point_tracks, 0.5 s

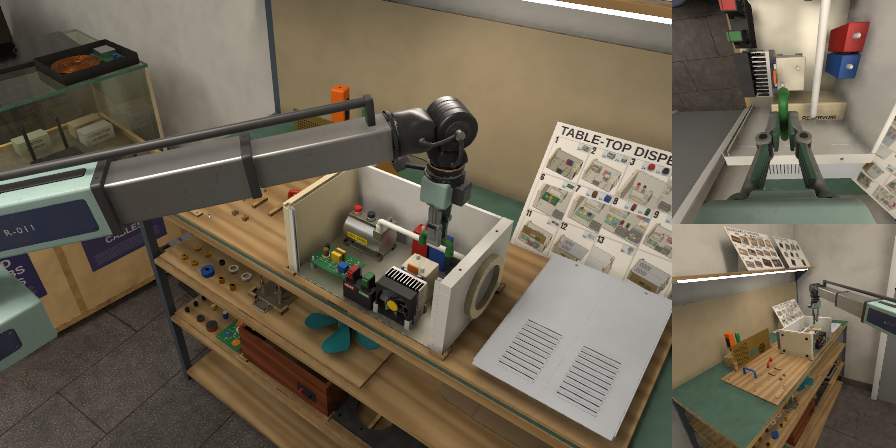R 189 20 1019, 2 80 60, 63 -47 61, 10. Base. Camera 829, -2 -80 -60
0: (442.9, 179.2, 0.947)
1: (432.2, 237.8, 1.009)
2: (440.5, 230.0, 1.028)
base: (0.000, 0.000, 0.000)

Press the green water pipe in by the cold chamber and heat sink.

0: (443.5, 205.3, 0.973)
1: (434.7, 259.5, 1.038)
2: (440.1, 254.1, 1.051)
